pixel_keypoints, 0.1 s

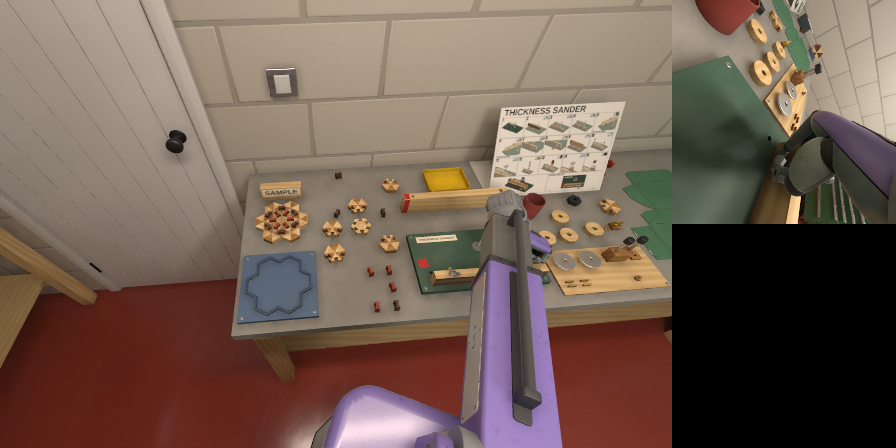R 544 115 896, 4 87 49, 100 -4 -1, 0, tips 16 35 121, 16 63 122, 7 33 80, -8 29 72, -16 31 63. Base. Camera 831, 0 -60 -80

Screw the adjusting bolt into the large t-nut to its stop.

R678509509682559506688557499t501512496i502489498m500499496r500499496l500499496 B500500500
